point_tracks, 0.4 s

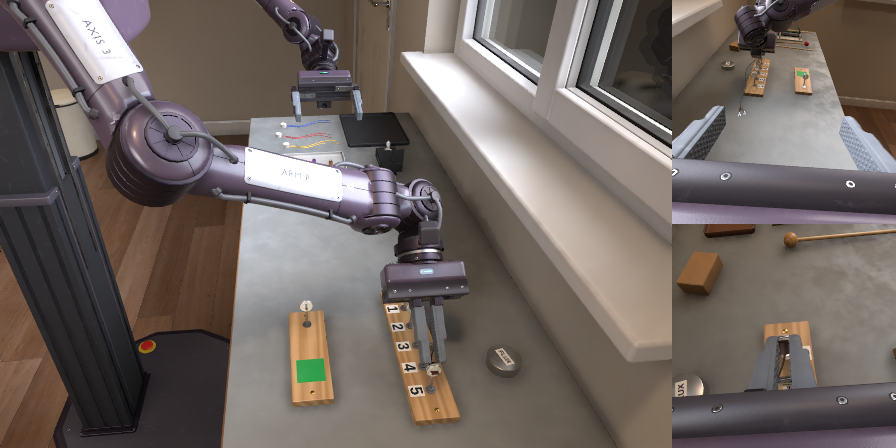R 128 173 662, 8 95 -29, -99 5 -9, 9. L -14 -220 992, 11 76 -64, -99 5 -11, 110. Camera 577, 0 -83 -56
0: (419.9, 264.7, 0.697)
1: (442.2, 352.1, 0.663)
2: (420.6, 353.8, 0.660)
10: (322.2, 78.3, 1.069)
11: (295.1, 113.7, 0.985)
12: (360.0, 111.8, 0.999)

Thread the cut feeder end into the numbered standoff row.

0: (420.0, 265.4, 0.695)
1: (438.9, 353.4, 0.661)
2: (424.1, 354.6, 0.659)
10: (322.1, 78.3, 1.069)
11: (295.0, 113.8, 0.985)
12: (359.9, 111.8, 0.999)
